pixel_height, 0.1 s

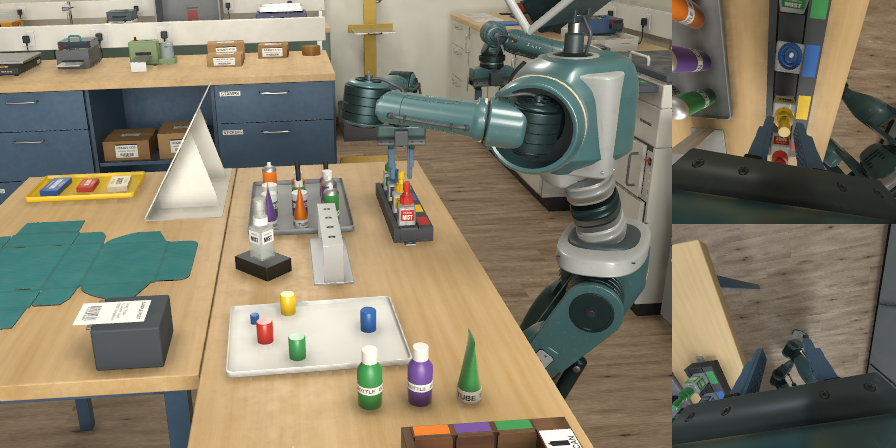R 409 459 2023, 0 100 0, 99 0 15, 52. L 140 526 1687, 0 100 0, 100 0 -7, 29. Base. Camera 650, -1 36 93, 100 2 0

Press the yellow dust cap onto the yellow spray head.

R488110191 L400165142500499500500 B500500500
